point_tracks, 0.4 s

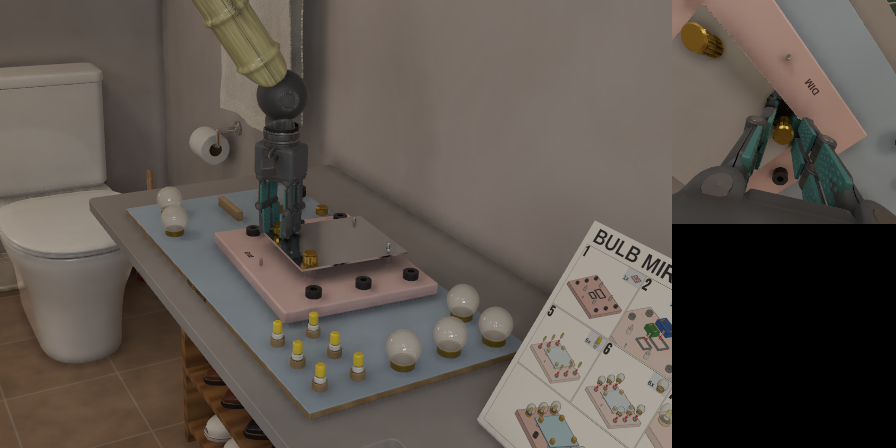R -100 -4 1503, -4 93 38, -86 -22 45, 32. Camera 652, 4 -92 -38
0: (280.2, 156.8, 1.458)
1: (291.3, 224.3, 1.491)
2: (266.9, 217.8, 1.515)

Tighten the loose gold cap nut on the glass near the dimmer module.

0: (280.3, 156.3, 1.460)
1: (293.2, 219.0, 1.514)
2: (265.3, 222.1, 1.495)
